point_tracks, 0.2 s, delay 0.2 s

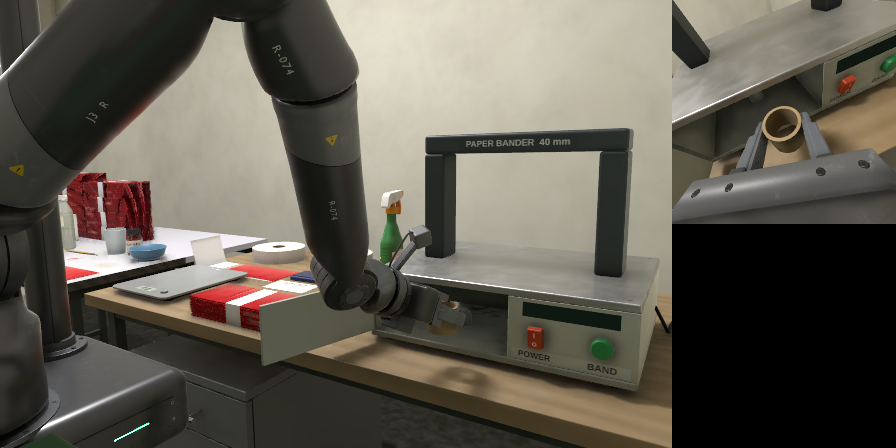R 165 140 794, 70 34 63, 64 10 -76, 46. Camera 343, -2 -99 -14
0: (393.1, 294.1, 0.718)
1: (425.2, 308.6, 0.819)
2: (459.2, 318.4, 0.769)

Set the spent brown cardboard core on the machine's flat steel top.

0: (400.3, 231.8, 0.716)
1: (432.6, 254.5, 0.815)
2: (464.9, 260.3, 0.768)
